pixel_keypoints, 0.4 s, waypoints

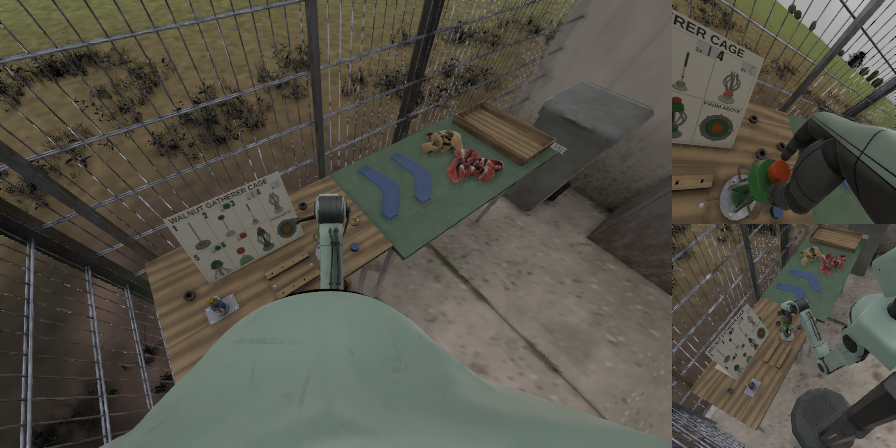R -36 -4 852, 0 57 82, -4 -82 57, 26, tips 20 24 149, 20 87 150, 8 52 87, -13 49 78. Base. Camera 929, 0 -56 -83

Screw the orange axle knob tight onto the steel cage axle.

R487464501492501507486491496t500501500i500499500m500500502r500500501 B500500500
